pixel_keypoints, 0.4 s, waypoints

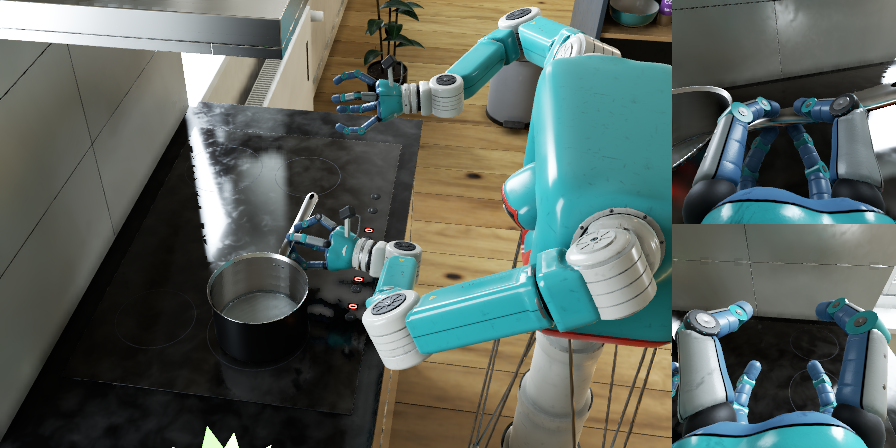R 8 -242 1639, -99 6 10, 11 7 99, 79, tips 0 -46 123, 46 0 122, 0 46 123, -46 0 123. L -78 28 1549, -93 -21 29, 25 -96 13, 25, tips 0 21 120, 15 0 123, 0 -17 120, -12 0 123. Camera 1132, -1 -76 -65

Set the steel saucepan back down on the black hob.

R562313500501311498506328502t500500500i500500500m500500500r500500500 L517542501464491503453554499t500523503i525500500m500479502r474500500
